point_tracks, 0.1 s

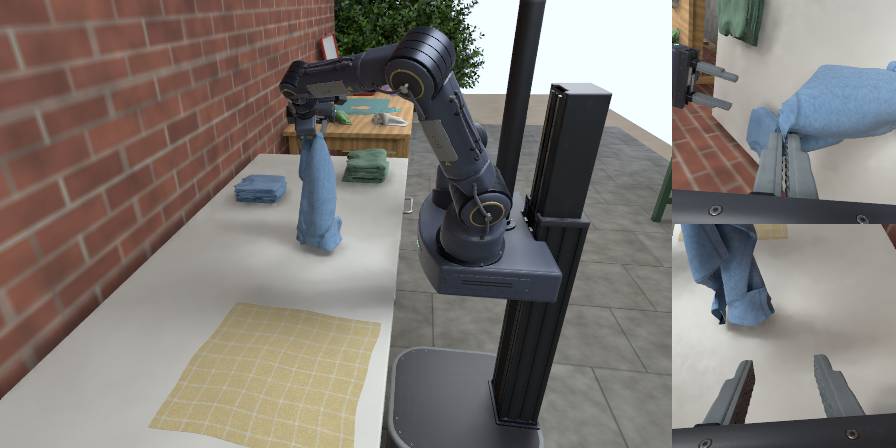R -78 -277 1398, -20 94 -28, -97 -15 19, 50. L -70 -239 1143, 4 28 96, 4 96 -28, 3. Base. Camera 1457, -3 -89 -46
0: (318.4, 104.5, 1.432)
1: (321.1, 137.9, 1.392)
2: (300.2, 135.5, 1.405)
10: (303.5, 107.4, 1.028)
11: (308.5, 135.9, 1.140)
12: (308.3, 128.1, 1.147)
base: (0.000, 0.000, 0.000)

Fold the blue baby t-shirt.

0: (314.1, 101.6, 1.442)
1: (316.7, 135.4, 1.406)
2: (296.0, 132.7, 1.418)
10: (308.0, 108.8, 1.056)
11: (312.5, 136.3, 1.168)
12: (312.5, 129.4, 1.173)
